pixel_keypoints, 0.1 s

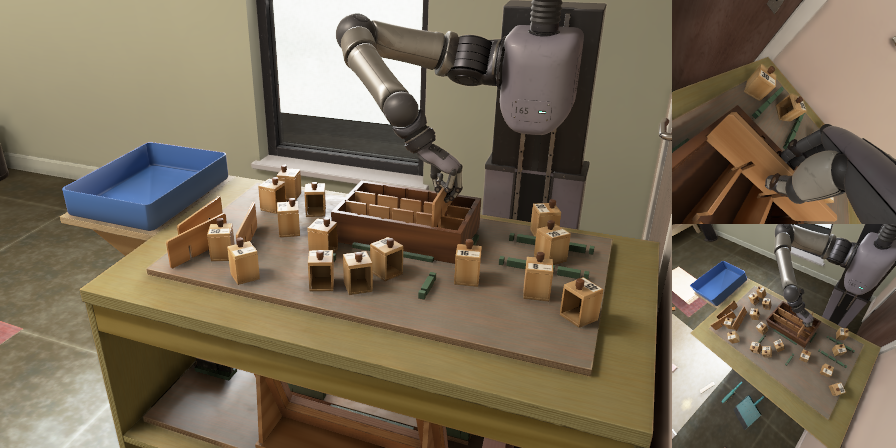R 226 -60 1408, 2 88 48, 89 20 -42, 1, tips 11 32 105, 20 45 106, 5 46 105, -9 36 48. Base. Camera 721, -3 -89 -46

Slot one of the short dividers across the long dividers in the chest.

R610378502603457501610460502t502511497i499495498m500495498r500500500
